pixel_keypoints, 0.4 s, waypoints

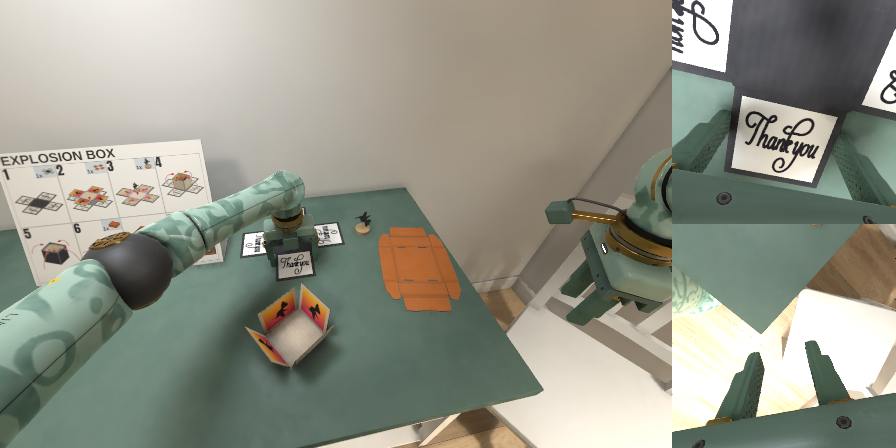R 357 117 394, 0 75 67, 41 -61 68, 40. L -107 87 677, 0 75 66, 98 -12 14, 96. Base. Camera 1325, 0 -75 -66

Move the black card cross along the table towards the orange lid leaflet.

R798533500 L452493490478542491436551492 B500500500
